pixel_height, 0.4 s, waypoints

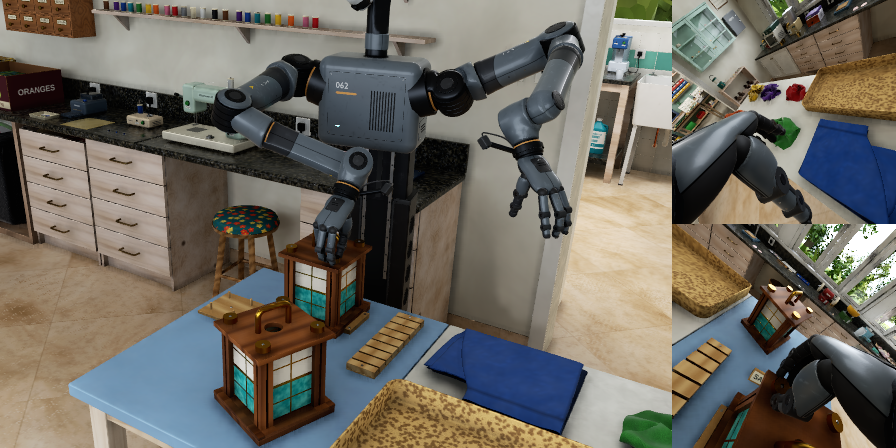R 18 622 1359, -1 100 0, -56 0 -83, 22, tips 16 27 123, 25 67 125, 6 63 123, -14 42 56. L 432 485 1265, 0 100 1, -43 -1 90, 96, tips 17 13 122, 29 -106 123, 6 -107 125, -18 -107 121. Base. Camera 824, 1 37 93, 100 -3 0

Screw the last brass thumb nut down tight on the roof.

R334254203501402500507t500497500i500502500m500504500r500500500 L531220340499500501500t500500500 B500500500
